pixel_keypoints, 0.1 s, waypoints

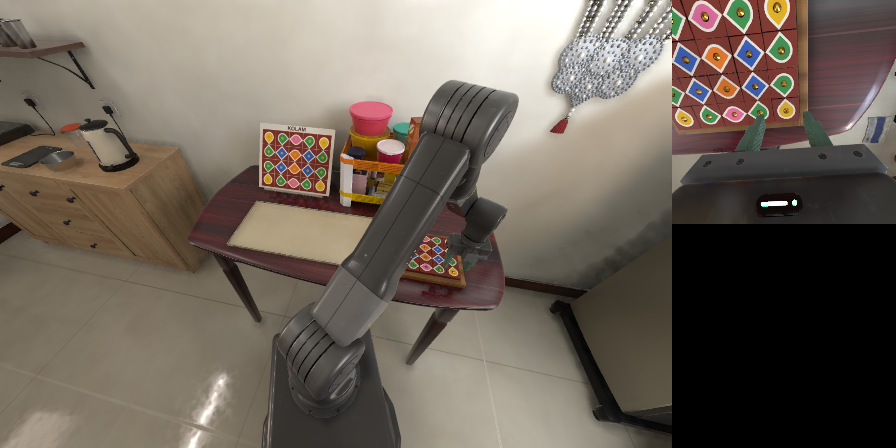R 397 135 792, 0 70 71, 98 15 -15, 54. Base. Camera 733, 0 -70 -71

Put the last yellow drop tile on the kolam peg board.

R633493438598529450637538440 B501500500
